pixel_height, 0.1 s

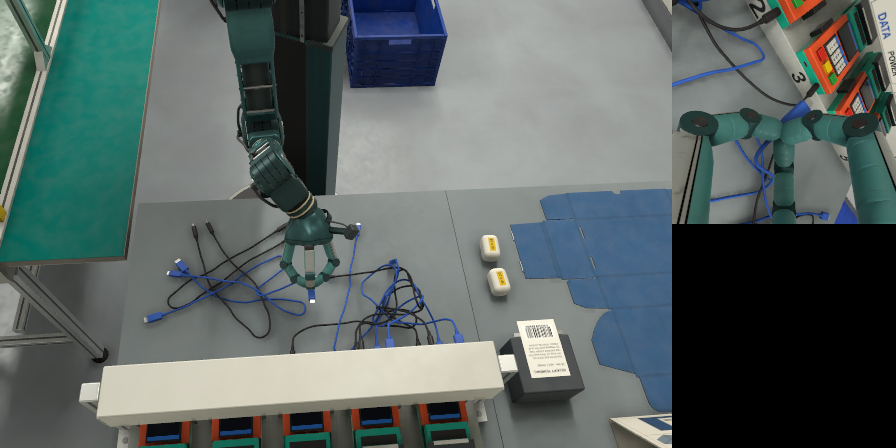R -8 969 448, 5 69 -72, -85 -35 -40, 1, tips 0 -10 137, 5 3 135, -9 5 137. Base. Camera 1086, 4 85 52, 100 -4 0

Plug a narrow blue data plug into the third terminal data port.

R310311080511497502499t500508494i493496494m510494492 B500500500
